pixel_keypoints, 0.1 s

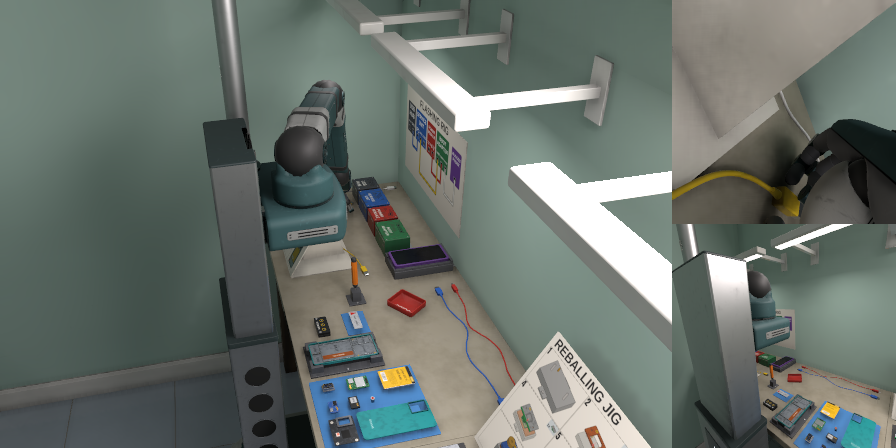R 41 -58 2202, 41 70 59, -34 -48 81, 20, tips 17 22 106, 17 71 107, 6 44 74. Base. Camera 1095, -3 -85 -52

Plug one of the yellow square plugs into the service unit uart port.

R497437501514480499508470503t500500500i500500500m500500500 B500500500
